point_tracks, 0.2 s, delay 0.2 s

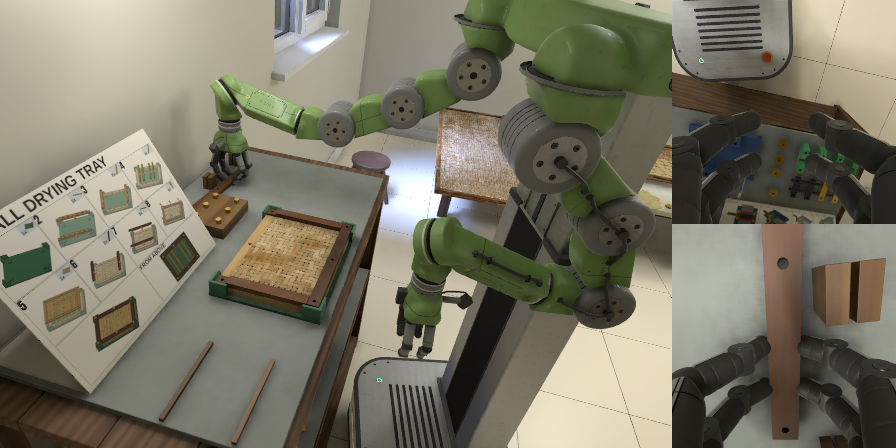R -305 -137 1287, -9 82 56, -94 -26 22, 18, tips 19 -16 146, 18 17 146, -18 17 146, -18 -17 146. L 150 236 882, -10 82 56, -7 56 -83, 35, tips 19 25 146, 18 -25 147, -18 -25 147, -18 25 147. Base. Camera 665, 10 -82 -56
0: (229.2, 138.1, 1.219)
1: (236.7, 177.7, 1.283)
2: (225.3, 174.7, 1.291)
3: (0.019, -0.016, 0.146)
4: (0.018, 0.017, 0.146)
5: (-0.018, 0.017, 0.146)
6: (-0.018, -0.017, 0.146)
10: (422.1, 296.9, 0.815)
11: (410.6, 351.2, 0.859)
12: (408.6, 330.0, 0.905)
13: (0.019, 0.025, 0.146)
14: (0.018, -0.025, 0.147)
15: (-0.018, -0.025, 0.147)
16: (-0.018, 0.025, 0.147)
base: (0.000, 0.000, 0.000)

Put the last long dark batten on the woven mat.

0: (229.3, 124.9, 1.195)
1: (234.2, 165.3, 1.260)
2: (227.2, 163.5, 1.264)
3: (0.019, 0.009, 0.134)
4: (0.018, -0.016, 0.127)
5: (-0.018, -0.017, 0.127)
6: (-0.018, 0.017, 0.127)
15: (-0.018, -0.026, 0.147)
16: (-0.018, 0.025, 0.146)
